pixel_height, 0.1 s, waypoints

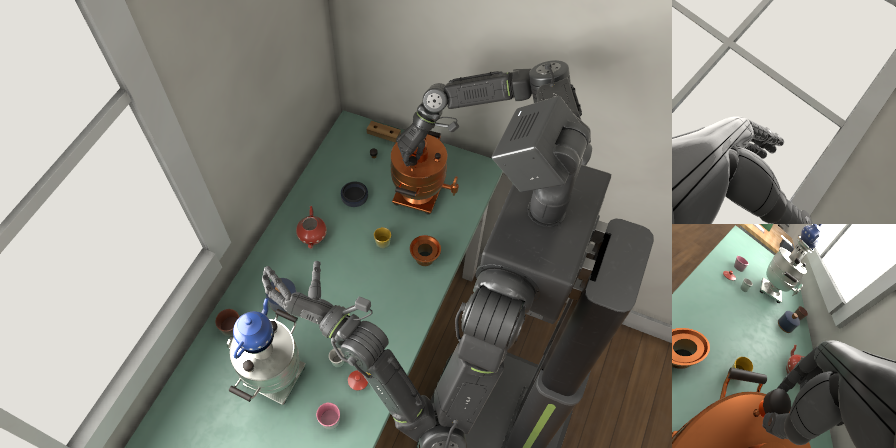R 83 1497 1156, 1 100 -1, -80 0 -60, 13, tips 12 21 104, 13 54 105, 5 38 52, -8 36 47, -18 35 42. L -184 1109 609, -28 -1 96, 92 30 27, 81, tips 13 10 103, 18 -89 104, 3 -90 105, -11 -90 102, -24 -88 86. Base. Camera 1748, -8 84 54, 100 9 0

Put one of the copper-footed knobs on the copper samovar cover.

R411160247500500500487t501516495i502485495r500500500l500500500 L292268640500500500500 B500500500
